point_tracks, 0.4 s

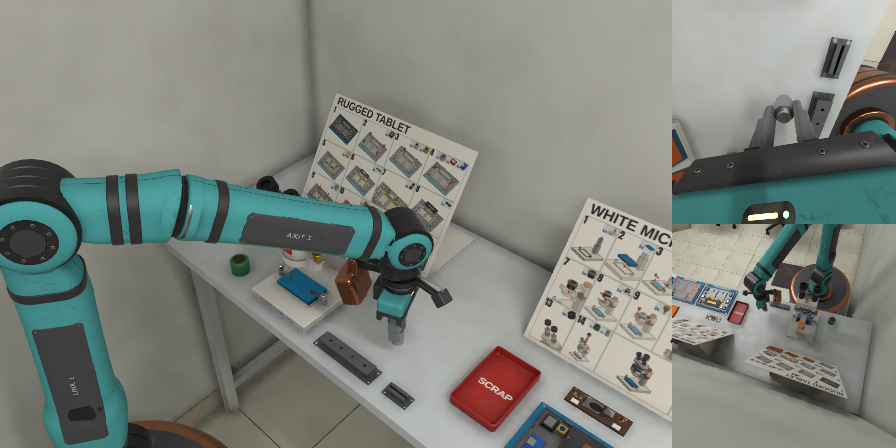R 116 199 1130, 3 78 62, -41 57 -71, 25. Base. Camera 934, -3 -78 -62
0: (398.9, 282.4, 1.055)
1: (400.3, 320.1, 1.146)
2: (392.4, 336.7, 1.114)
base: (0.000, 0.000, 0.000)

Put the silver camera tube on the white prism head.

0: (394.3, 230.6, 1.004)
1: (395.6, 275.2, 1.092)
2: (388.1, 289.5, 1.064)
